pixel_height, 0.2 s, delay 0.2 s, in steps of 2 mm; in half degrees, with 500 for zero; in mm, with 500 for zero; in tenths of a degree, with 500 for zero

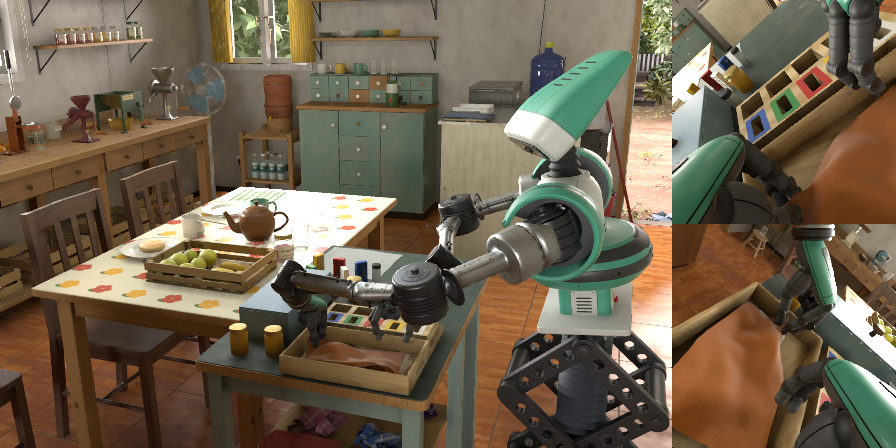R 116 732 1497, -5 100 2, -95 -6 30, 46, tips 15 16 124, 24 78 125, 6 78 125, -10 40 66, -22 39 60. L -63 746 1508, 1 100 1, -36 1 -93, 0, tips 16 -38 125, 25 -53 127, 8 -53 125, -10 -42 56, -22 -41 51. Base. Camera 1594, -1 29 96, 100 2 0

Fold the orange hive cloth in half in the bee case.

R392334430500500500501t500500500i500499500m500500500r500500500l500500500 L320329436500500500499t504462480i494521490m496516491r500500500l501501501 B500500500
